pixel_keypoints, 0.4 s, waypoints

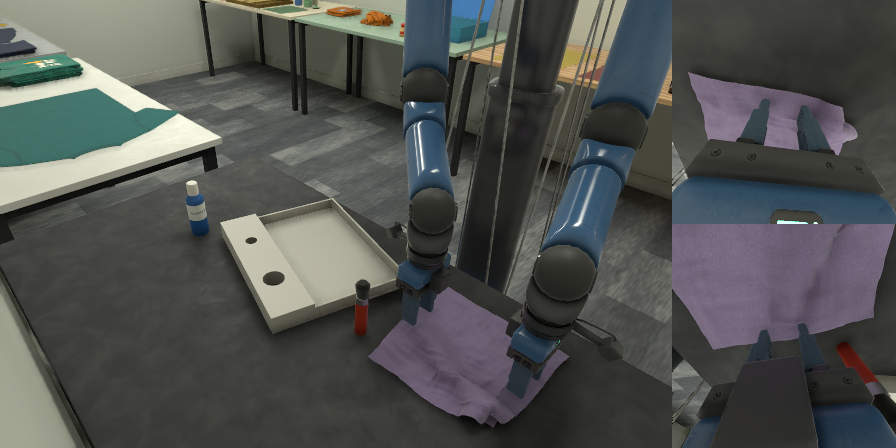R 156 163 868, -1 83 56, -72 38 -57, 40. L 306 251 741, -1 83 56, -74 37 -56, 41. Base. Camera 1434, 1 -83 -56

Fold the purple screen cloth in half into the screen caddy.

R586567516588627514568650515 L702668517674759515692727515 B500500500
